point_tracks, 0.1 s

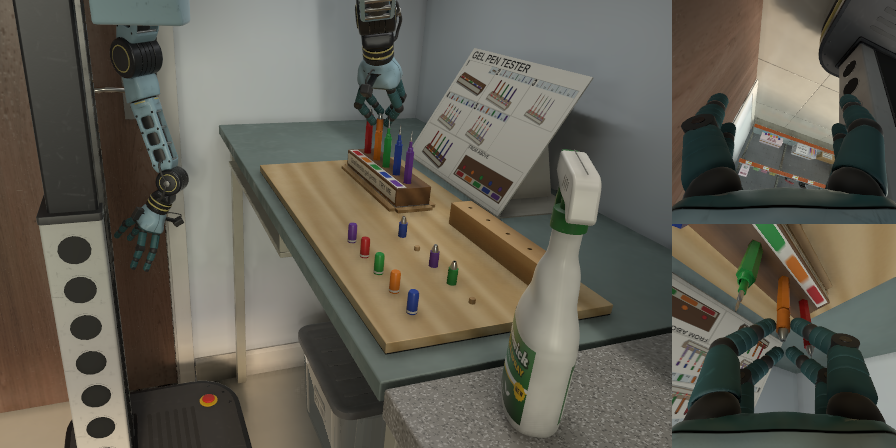R 96 -226 1188, 11 68 73, -93 -18 31, 14, tips 18 -16 131, 19 14 131, -19 10 131, -19 -8 131. L -530 68 1494, -54 80 25, 54 57 -62, 112, tips 19 66 131, 19 -66 131, -19 -66 131, -19 66 131. Base. Camera 1323, 5 -92 -40
0: (378.0, 62.9, 1.101)
1: (389.2, 114.9, 1.183)
2: (373.5, 112.9, 1.194)
3: (0.018, -0.016, 0.131)
4: (0.019, 0.014, 0.131)
5: (-0.019, 0.010, 0.131)
6: (-0.019, -0.008, 0.131)
10: (152.9, 211.9, 1.463)
11: (139.8, 264.4, 1.453)
12: (123.5, 234.3, 1.535)
13: (0.019, 0.066, 0.131)
14: (0.019, -0.066, 0.131)
15: (-0.019, -0.066, 0.131)
16: (-0.019, 0.066, 0.131)
base: (0.000, 0.000, 0.000)

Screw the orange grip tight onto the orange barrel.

0: (376.6, 62.5, 1.102)
1: (388.9, 114.7, 1.182)
2: (374.0, 112.6, 1.194)
4: (0.019, 0.013, 0.130)
5: (-0.019, 0.005, 0.131)
6: (-0.019, -0.004, 0.131)
